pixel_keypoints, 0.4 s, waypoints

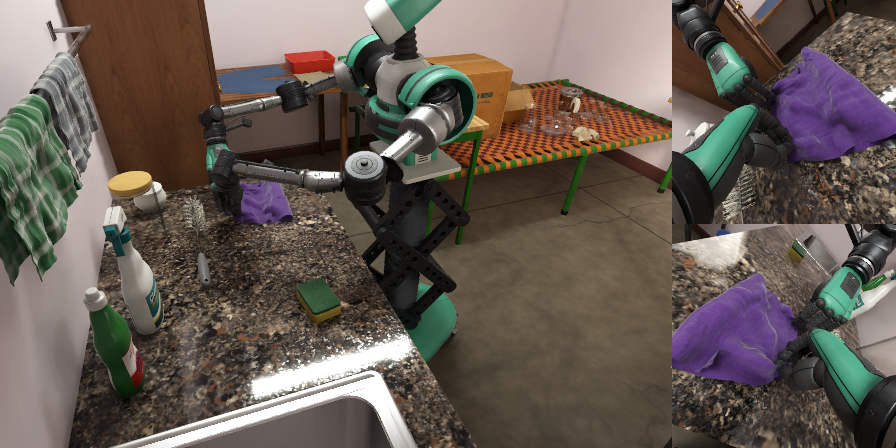R -321 -106 1307, 0 83 56, 33 53 -78, 0, tips 15 50 120, 24 55 125, 4 56 125, -13 50 122, -28 52 109. L -277 -35 1205, 1 82 58, 32 55 -77, 0, tips 17 -45 122, 21 -57 126, 5 -51 124, -12 -49 122, -28 -51 109. Base. Camera 826, -1 -82 -57

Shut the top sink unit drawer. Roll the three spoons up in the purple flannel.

R389385493395437493396442493t505523485i496481491m501490495r500501500l500501500 L396415494402476494401470494t504471483i498524489m500508496r500501500l500501500
